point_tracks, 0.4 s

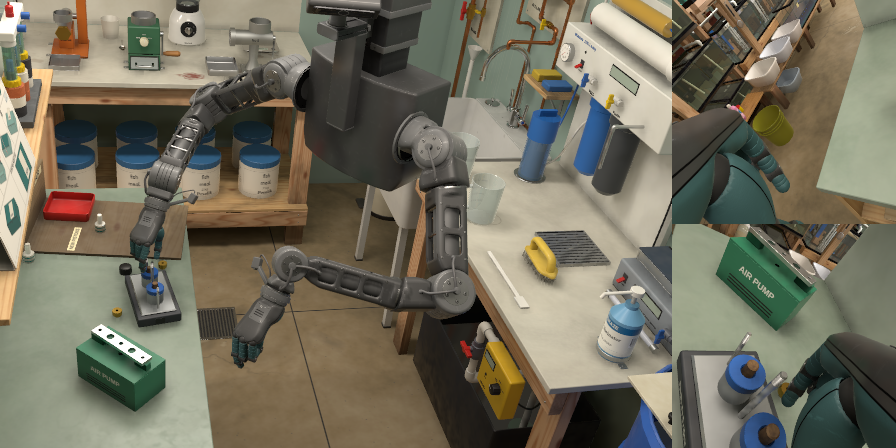R -481 97 2022, -12 83 55, -34 49 -81, 32, tips 15 14 124, 15 79 125, 6 43 74, -10 41 66. L -188 282 1656, -12 84 54, 54 -40 74, 16, tips 15 -25 124, 15 -69 126, 7 -43 74, -10 -40 66. Base. Camera 1342, 12 -83 -54
0: (148.4, 222.1, 1.956)
1: (154.2, 255.2, 2.043)
2: (143.7, 265.8, 2.001)
3: (0.015, 0.014, 0.124)
4: (0.015, 0.079, 0.125)
5: (0.006, 0.043, 0.074)
6: (-0.010, 0.041, 0.066)
10: (249.8, 312.2, 1.591)
11: (251.5, 351.7, 1.669)
12: (241.1, 360.6, 1.642)
13: (0.015, -0.025, 0.124)
14: (0.015, -0.069, 0.126)
15: (0.007, -0.043, 0.074)
16: (-0.010, -0.040, 0.066)
base: (0.000, 0.000, 0.000)

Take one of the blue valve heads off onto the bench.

0: (148.6, 230.7, 1.970)
1: (154.4, 263.2, 2.057)
2: (143.8, 273.9, 2.015)
3: (0.016, 0.014, 0.124)
4: (0.015, 0.080, 0.125)
6: (-0.010, 0.041, 0.065)
10: (249.8, 312.2, 1.591)
11: (251.5, 351.8, 1.669)
12: (241.2, 360.6, 1.642)
15: (0.006, -0.043, 0.074)
